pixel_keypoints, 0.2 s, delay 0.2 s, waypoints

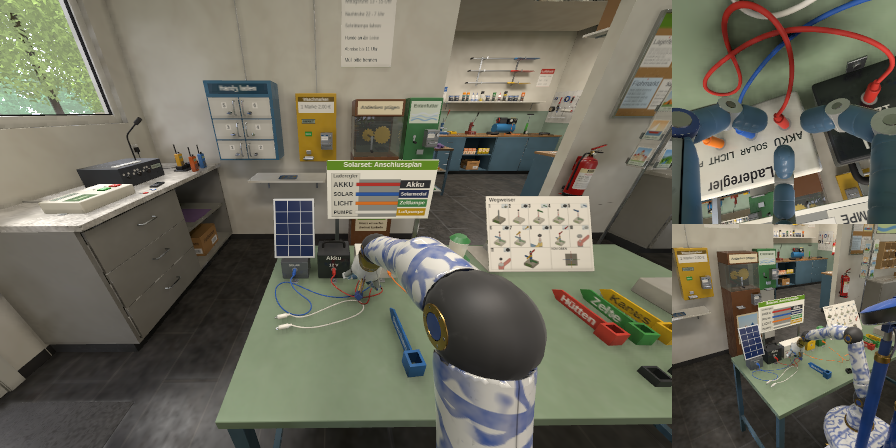R 89 175 759, -3 46 89, -65 -68 33, 30, tips 0 -23 133, 20 11 133, -20 12 133. Base. Camera 1328, 0 -90 -45

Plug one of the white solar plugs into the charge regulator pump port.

R509563438510593436498586421t500500500i501500500m500500500 B500500500
